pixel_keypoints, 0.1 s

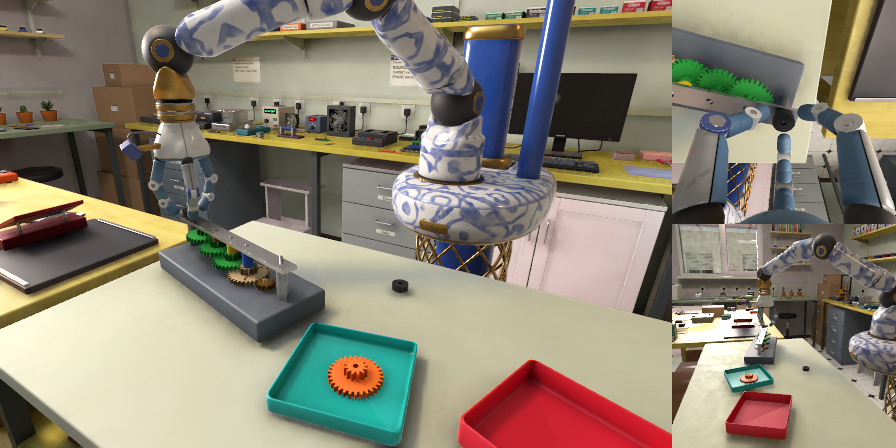R -257 -29 687, -1 93 36, -49 -32 81, 38, tips 0 -27 147, 23 14 147, -23 14 146. Camera 327, 1 -93 -36

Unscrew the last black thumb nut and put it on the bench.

R345372500357479505351468495t500505500i496497500m502499500
